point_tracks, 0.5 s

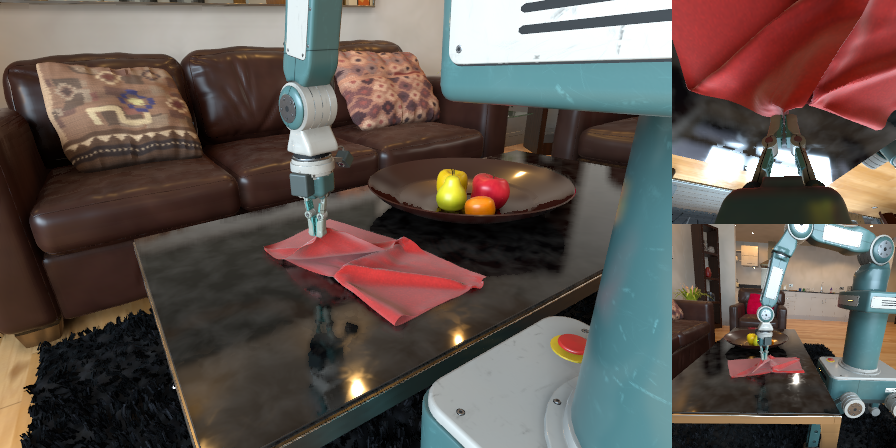R -31 8 668, 5 92 39, 85 16 -50, 2. Base. Camera 790, -5 -92 -38
0: (311.1, 157.9, 0.622)
1: (311.1, 227.0, 0.674)
2: (322.0, 229.1, 0.663)
base: (0.000, 0.000, 0.000)

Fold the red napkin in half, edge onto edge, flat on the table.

0: (313.2, 127.9, 0.666)
1: (311.4, 195.6, 0.714)
2: (324.7, 195.7, 0.710)
